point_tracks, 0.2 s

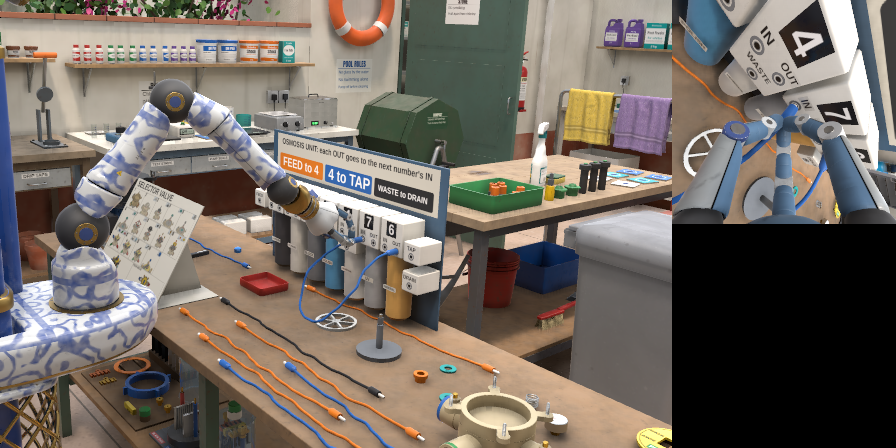R 34 35 1887, 64 47 61, 75 -23 -62, 1, tips 0 -9 146, 5 3 143, -9 5 147. Base. Camera 741, 4 -96 -26
0: (317.7, 214.6, 1.814)
1: (345.1, 237.5, 1.894)
2: (351.4, 235.7, 1.881)
3: (0.000, -0.009, 0.146)
4: (0.005, 0.003, 0.143)
5: (-0.009, 0.005, 0.147)
base: (0.000, 0.000, 0.000)

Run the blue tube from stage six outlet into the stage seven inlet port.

0: (320.9, 213.8, 1.822)
1: (348.2, 236.4, 1.902)
2: (354.2, 234.7, 1.889)
3: (0.000, -0.003, 0.143)
4: (0.004, 0.003, 0.143)
5: (0.000, 0.000, 0.142)
